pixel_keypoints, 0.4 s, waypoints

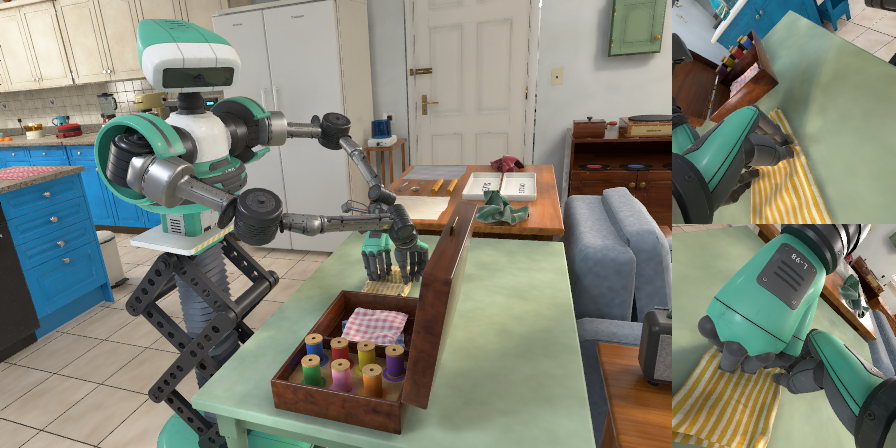R 189 142 1248, 9 94 32, 36 -33 87, 0, tips 15 36 126, 22 50 126, 4 50 127, -12 47 122, -28 49 110. L 102 140 1272, 11 95 30, 32 -32 89, 0, tips 15 -38 126, 21 -51 126, 3 -50 127, -13 -47 122, -27 -49 110. Base. Camera 564, -9 -94 -32

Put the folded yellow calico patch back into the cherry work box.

R566449452567519453569515454t502516495i499492497m500495498r500501500l500501500 L530450458535514460533518460t501482495i499507498m501505498r500500500l500500500 B500500500
